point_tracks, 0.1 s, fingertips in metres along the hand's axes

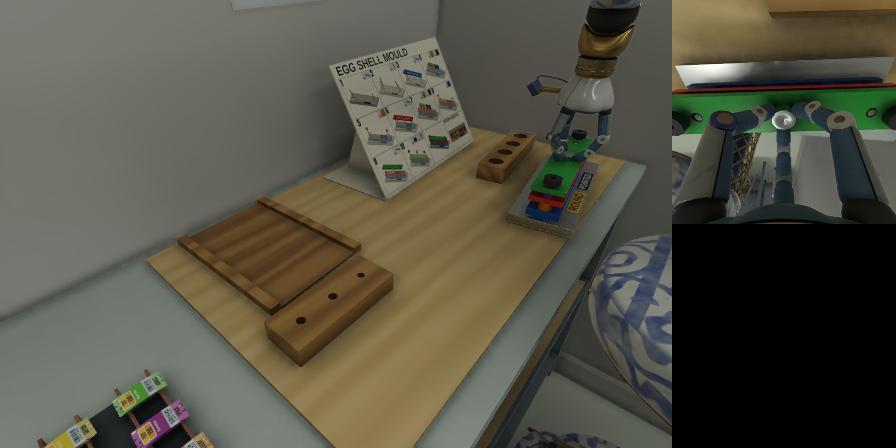R 466 -144 758, 4 83 56, 93 -23 28, 24, tips 0 -20 147, 17 9 147, -18 10 146. Base. Camera 425, -5 -83 -55
0: (586.1, 90.2, 0.691)
1: (557.8, 153.3, 0.751)
2: (574.6, 149.5, 0.764)
3 thumb: (0.000, -0.020, 0.147)
4 index: (0.017, 0.009, 0.147)
5 middle: (-0.018, 0.010, 0.146)
base: (0.000, 0.000, 0.000)

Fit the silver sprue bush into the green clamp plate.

0: (585.7, 90.2, 0.692)
1: (557.1, 153.3, 0.752)
2: (574.6, 149.3, 0.765)
3 thumb: (0.000, -0.021, 0.147)
4 index: (0.018, 0.010, 0.146)
5 middle: (-0.019, 0.011, 0.146)
